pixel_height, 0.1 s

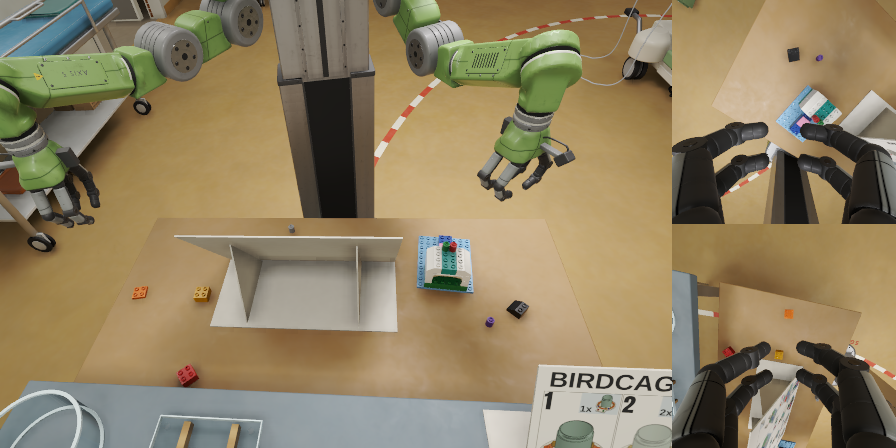R -515 501 533, 1 100 1, -16 0 99, 28, tips 18 -22 147, 18 22 146, -18 22 147, -18 -22 147. L 301 548 588, 0 100 0, -87 0 -49, 30, tips 18 23 131, 18 -23 131, -18 -23 131, -18 23 130. Base. Camera 802, -5 73 68, 100 7 0

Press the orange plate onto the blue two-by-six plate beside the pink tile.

R072214294499500501499t500500500i500501500m500500500r500500500 L508187254500500500501t500500500i500500500m500501500r500499500 B500500500
